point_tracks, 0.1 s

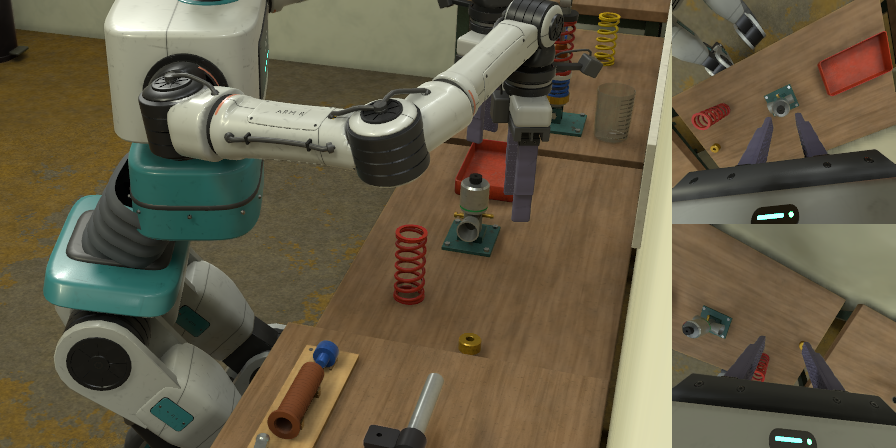R 254 -35 1570, 0 87 49, 0 49 -87, 69. L 233 -151 1779, -1 87 48, 55 -40 73, 42. Base. Camera 932, 0 -87 -49
0: (523.3, 119.5, 1.512)
1: (511.6, 183.8, 1.609)
2: (520.6, 213.3, 1.531)
10: (487.2, 56.2, 1.721)
11: (490.5, 121.2, 1.802)
12: (472.5, 134.5, 1.757)
base: (0.000, 0.000, 0.000)

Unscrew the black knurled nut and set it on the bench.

10: (486.0, 62.8, 1.725)
11: (488.8, 127.9, 1.803)
12: (472.0, 140.1, 1.762)
